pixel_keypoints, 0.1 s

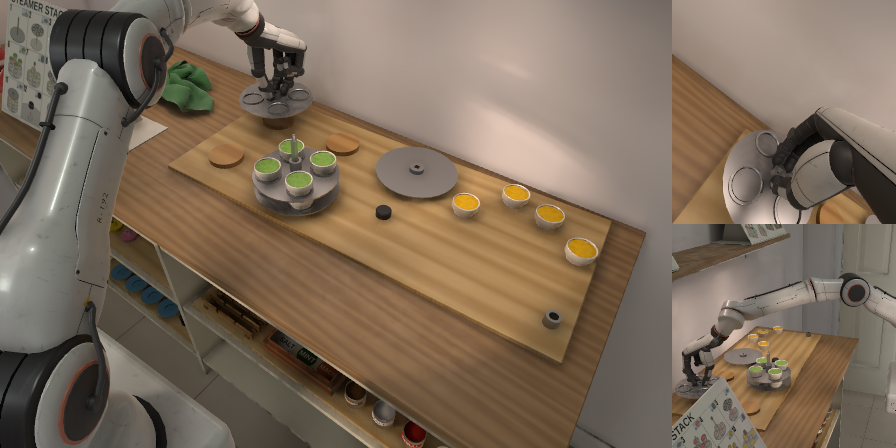R -148 -324 1128, 0 71 71, 56 -59 59, 14, tips 22 49 176, 34 84 178, 9 84 178, -14 58 84, -30 58 76. Base. Camera 1514, 1 -71 -70

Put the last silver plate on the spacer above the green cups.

R433193456435274463440270456t502525491i498489496m499487495r499501497l500501497 B500500500
